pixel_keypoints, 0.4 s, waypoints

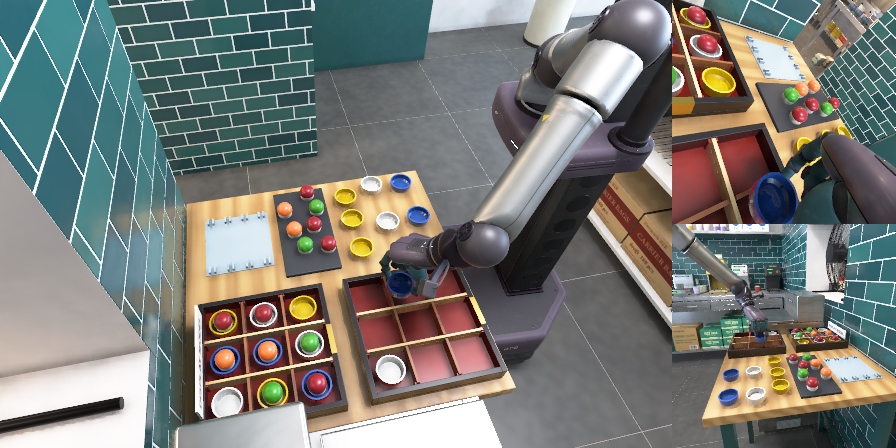R 129 113 886, 1 64 77, -76 -49 42, 31, tips 15 15 124, 15 78 125, 6 45 63, -10 42 56, -22 42 51. Base. Camera 831, 0 -64 -77

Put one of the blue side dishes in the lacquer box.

R550587444554647454537632445t501511499i501488499m500500500r500500500l500500500 B500500500
